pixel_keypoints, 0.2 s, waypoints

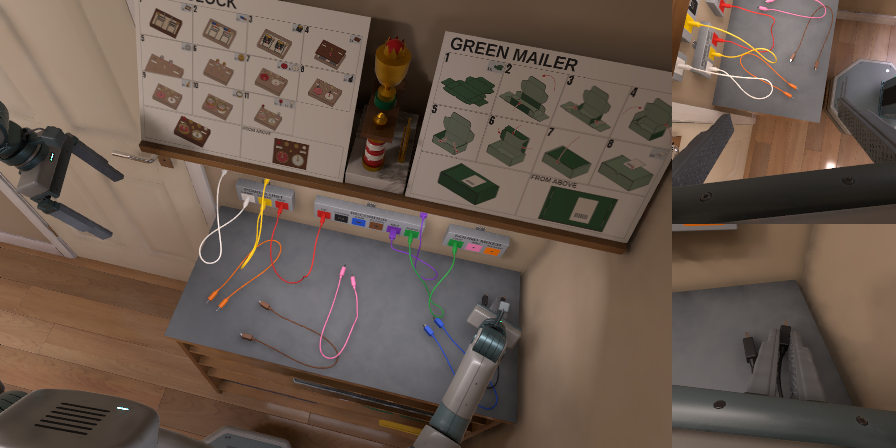R 473 232 1352, 42 -24 87, 82 50 -26, 12. L -452 -41 937, 39 45 80, 8 85 -52, 128. Base. Camera 1285, 4 -52 -85

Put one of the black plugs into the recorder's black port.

R654656467656625468663631470 L222419499267518497280423501 B500500500
